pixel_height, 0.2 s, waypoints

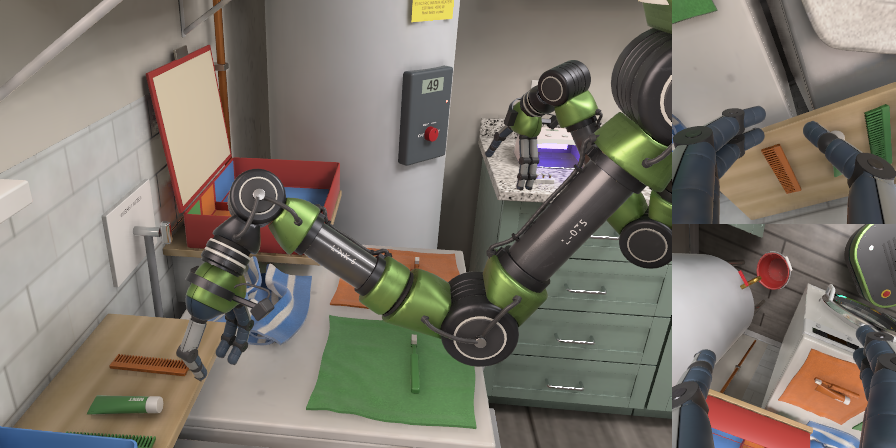R 388 435 1248, -16 98 13, 31 18 -93, 126, tips 0 -75 146, 12 74 147, -12 74 147. L -164 521 665, -10 99 0, -54 -6 -84, 35, tips 0 27 146, 12 -25 147, -12 -26 147. Base. Camera 628, 0 42 91, 100 -1 0

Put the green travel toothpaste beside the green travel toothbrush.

R506166193499501500500i500500500m500500500 L185366108501481497499t500499500i500501500m500501500 B500500500
